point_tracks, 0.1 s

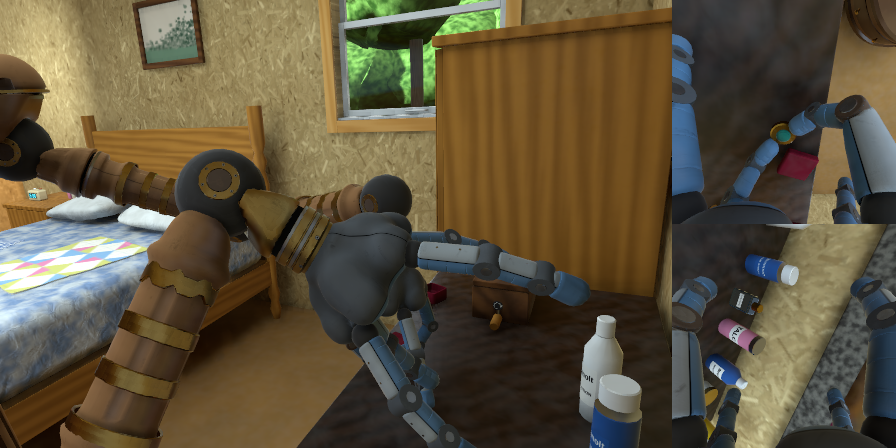R 139 111 444, 87 49 4, 35 -56 -75, 195, tips 0 -110 179, 109 0 179, 0 109 179, -109 0 179. L 97 234 812, 7 96 27, -96 14 -26, 25, tips 0 22 162, 131 0 169, 0 -23 162, -133 0 168. Camera 473, -7 -96 -27
0: (372.4, 278.2, 0.438)
1: (425.3, 375.1, 0.525)
2: (563.3, 288.6, 0.363)
3: (0.000, -0.110, 0.179)
4: (0.109, 0.000, 0.179)
5: (0.000, 0.109, 0.179)
6: (-0.109, 0.000, 0.179)
10: (388.6, 293.9, 0.780)
11: (378.9, 360.1, 0.806)
12: (402.9, 354.6, 0.818)
13: (0.000, 0.022, 0.162)
14: (0.131, 0.000, 0.169)
15: (0.000, -0.023, 0.162)
16: (-0.133, 0.000, 0.168)

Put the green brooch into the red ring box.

0: (372.6, 278.3, 0.439)
1: (425.4, 375.1, 0.525)
2: (563.5, 288.7, 0.363)
10: (388.4, 290.7, 0.778)
11: (382.6, 356.3, 0.806)
12: (398.9, 352.6, 0.814)
13: (0.000, 0.020, 0.161)
14: (0.128, 0.000, 0.172)
15: (0.000, -0.019, 0.160)
16: (-0.132, 0.000, 0.169)
